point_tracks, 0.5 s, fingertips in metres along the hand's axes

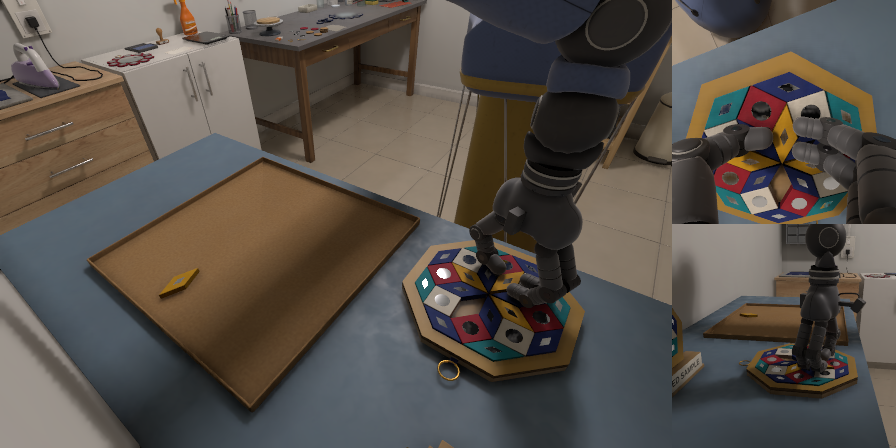R 266 87 555, 5 77 64, 50 54 -68, 20, tips 0 -23 159, 15 19 160, -15 20 161. Camera 461, -5 -76 -64
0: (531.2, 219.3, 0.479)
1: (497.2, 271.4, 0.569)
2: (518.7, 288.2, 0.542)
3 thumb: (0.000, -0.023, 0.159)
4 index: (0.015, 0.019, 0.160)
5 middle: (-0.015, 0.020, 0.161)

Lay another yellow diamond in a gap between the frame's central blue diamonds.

0: (531.9, 219.1, 0.479)
1: (497.0, 270.7, 0.570)
2: (520.1, 288.7, 0.541)
3 thumb: (0.000, -0.025, 0.159)
4 index: (0.015, 0.021, 0.160)
5 middle: (-0.015, 0.022, 0.161)
